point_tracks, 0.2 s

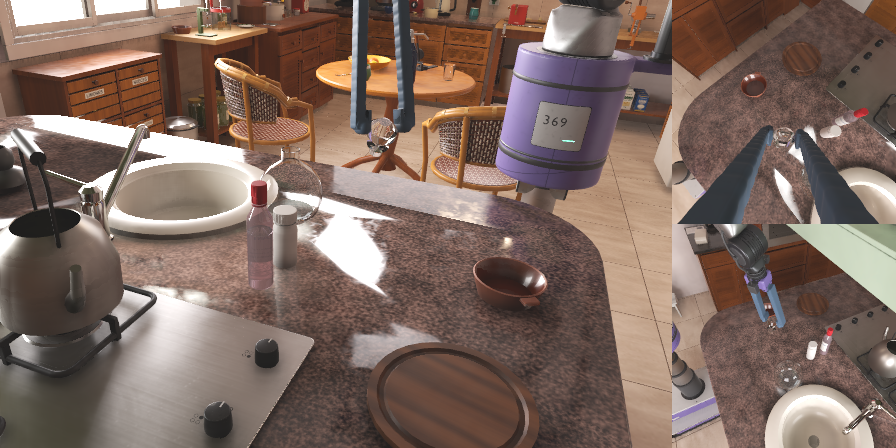R 91 -200 1014, 3 98 20, -96 9 -28, 58. Camera 551, 5 -88 -46
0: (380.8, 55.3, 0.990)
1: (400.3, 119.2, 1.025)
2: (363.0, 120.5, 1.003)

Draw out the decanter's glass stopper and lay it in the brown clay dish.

0: (408.9, 69.5, 0.970)
1: (421.6, 133.8, 1.017)
2: (390.0, 135.2, 0.994)
